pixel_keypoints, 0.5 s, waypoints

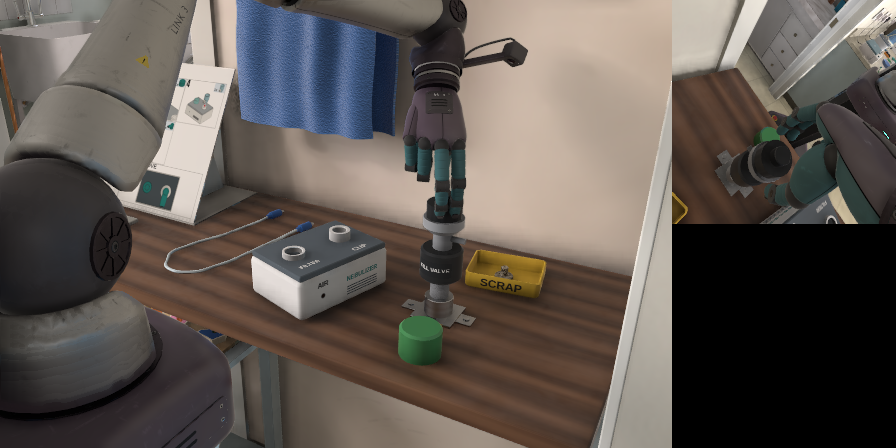R 142 -37 842, 1 92 40, -10 40 -91, 62, tips 11 8 124, 26 84 126, 7 87 126, -10 42 58, -22 42 53. Base. Camera 489, -1 -91 -41

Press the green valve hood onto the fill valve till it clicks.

R592320436566445448610485432t504492500i498510500m499508499r500499507l501497507 B500500500
